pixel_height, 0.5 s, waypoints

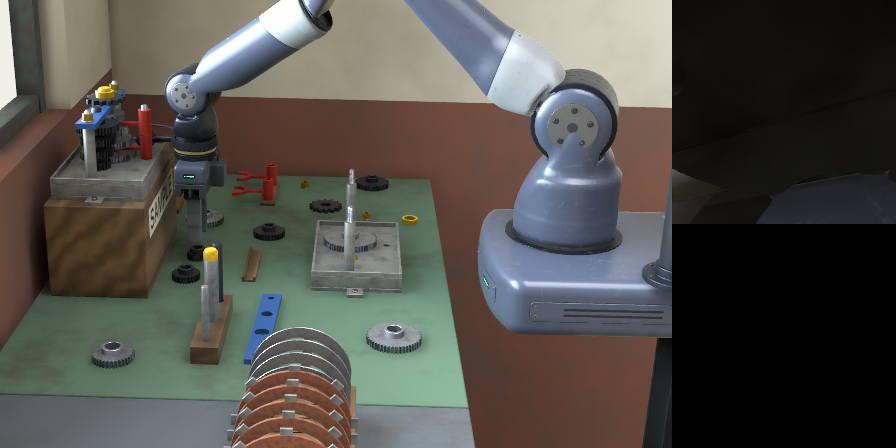R -204 620 1572, 0 100 0, 5 0 100, 36. Camera 669, 1 36 93, 100 -2 0

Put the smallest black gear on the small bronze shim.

R197243024499506501498
